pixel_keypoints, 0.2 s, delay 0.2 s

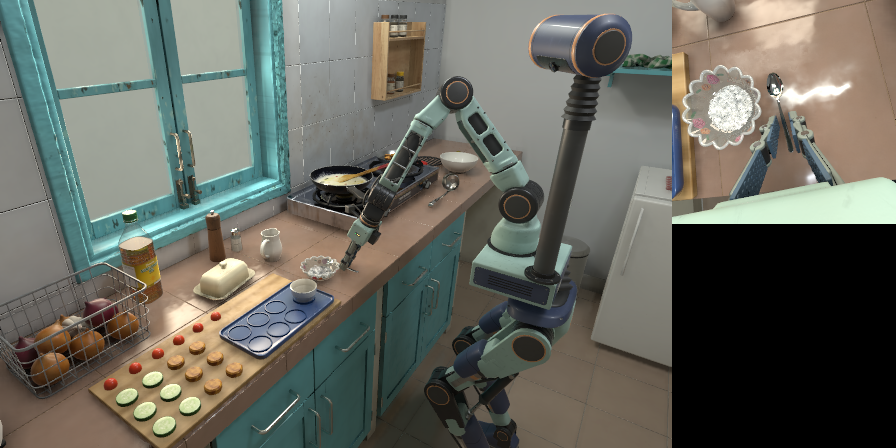R 35 127 1449, -36 74 57, 50 -36 79, 20. Base. Camera 750, 0 -91 -42

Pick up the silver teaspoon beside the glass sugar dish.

R524519501507561504511555499
